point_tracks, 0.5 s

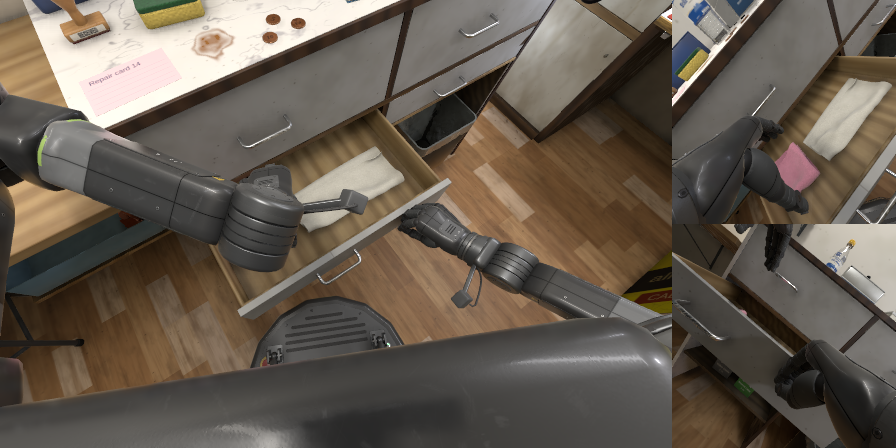R 158 10 665, -40 -1 92, -62 -73 -28, 0, tips 15 41 124, 21 51 125, 4 49 124, -12 50 121, -28 53 109. L -86 -25 508, -2 36 93, 22 91 -35, 96, tips 15 12 123, 21 -106 124, 4 -106 126, -13 -107 122, -28 -104 102. Base. Head -8 60. Camera 1246, 2 -36 -93
0: (442.8, 228.8, 0.555)
1: (406.6, 230.4, 0.668)
2: (401.8, 224.1, 0.663)
3: (0.015, 0.041, 0.124)
4: (0.021, 0.051, 0.125)
5: (0.004, 0.049, 0.124)
6: (-0.012, 0.050, 0.121)
7: (-0.028, 0.053, 0.109)
10: (273.4, 172.9, 0.396)
11: (291.2, 239.7, 0.488)
12: (280.2, 180.3, 0.528)
13: (0.015, 0.012, 0.123)
14: (0.021, -0.106, 0.124)
15: (0.004, -0.106, 0.126)
16: (-0.013, -0.107, 0.122)
17: (-0.028, -0.104, 0.102)
base: (0.000, 0.000, 0.000)
head: (-0.140, 1.047)

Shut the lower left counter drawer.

0: (433.8, 219.2, 0.565)
1: (399.0, 221.4, 0.678)
2: (394.3, 215.1, 0.672)
3: (0.015, 0.043, 0.123)
4: (0.021, 0.049, 0.125)
6: (-0.012, 0.051, 0.122)
10: (273.4, 172.7, 0.396)
11: (291.2, 239.6, 0.488)
12: (280.2, 180.3, 0.528)
13: (0.015, 0.012, 0.124)
14: (0.021, -0.106, 0.125)
17: (-0.027, -0.104, 0.103)
